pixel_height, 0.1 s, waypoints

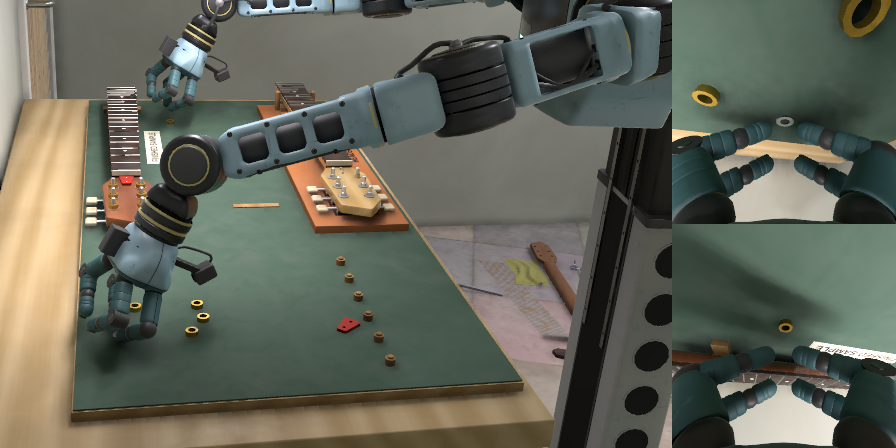R -294 527 1696, -47 85 -25, 47 0 -88, 14, tips 19 -15 109, 19 15 109, -19 15 109, -19 -15 109. L -228 554 923, -46 86 -24, 47 0 -88, 20, tips 19 18 109, 19 -18 109, -19 -18 109, -19 18 109. Base. Camera 574, 3 40 92, 100 -7 0

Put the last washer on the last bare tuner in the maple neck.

R157106047500500500501t500500500i500500501m500500500r500500500 L096335018500500500501t500500500i500500500m500500500r500500500 B500500500
